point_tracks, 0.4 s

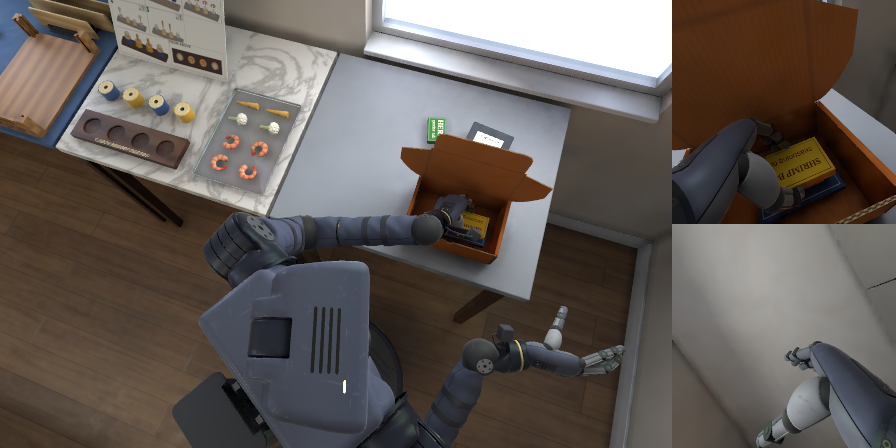R 505 213 867, 78 -53 32, 61 55 -57, 96, tips 15 -12 123, 21 106 124, 4 106 125, -13 107 122, -28 104 102. L 346 -9 1166, 47 36 80, -34 92 -21, 52, tips 16 -11 124, 23 -78 126, 6 -78 125, -10 -43 56, -22 -42 51. Base. Camera 2010, -7 -34 -94
0: (550.7, 368.4, 0.829)
1: (561.9, 310.6, 0.901)
2: (616.8, 350.9, 0.834)
3: (0.015, -0.012, 0.123)
4: (0.021, 0.106, 0.124)
5: (0.004, 0.106, 0.125)
6: (-0.013, 0.107, 0.122)
7: (-0.028, 0.104, 0.102)
10: (452.6, 201.6, 1.070)
11: (460.4, 232.0, 1.158)
12: (467.8, 207.3, 1.174)
13: (0.016, -0.011, 0.124)
14: (0.023, -0.078, 0.126)
15: (0.006, -0.078, 0.125)
16: (-0.010, -0.043, 0.056)
17: (-0.022, -0.042, 0.051)
base: (0.000, 0.000, 0.000)

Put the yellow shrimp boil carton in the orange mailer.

0: (550.6, 368.4, 0.829)
1: (561.9, 310.6, 0.901)
2: (616.7, 350.9, 0.834)
10: (452.2, 202.5, 1.075)
11: (460.8, 230.1, 1.165)
12: (466.6, 210.6, 1.178)
13: (0.017, -0.032, 0.121)
14: (0.022, -0.067, 0.124)
15: (0.005, -0.068, 0.123)
16: (-0.011, -0.043, 0.055)
17: (-0.021, -0.041, 0.051)
